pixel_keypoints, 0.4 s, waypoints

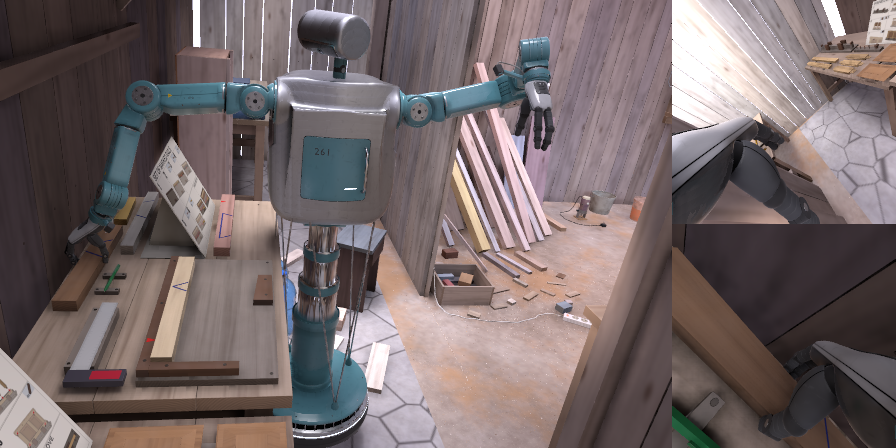R -702 105 1487, 3 84 53, -99 9 -9, 60, tips 15 9 124, 21 84 126, 4 84 126. L 481 -214 1294, -9 91 41, -14 -42 90, 96, tips 15 12 123, 21 -106 124, 4 -106 125. Base. Camera 788, 9 -91 -41

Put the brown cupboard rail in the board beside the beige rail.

R243500500266552500246555501t502529495i499483498m500492498 L703298500 B500500500
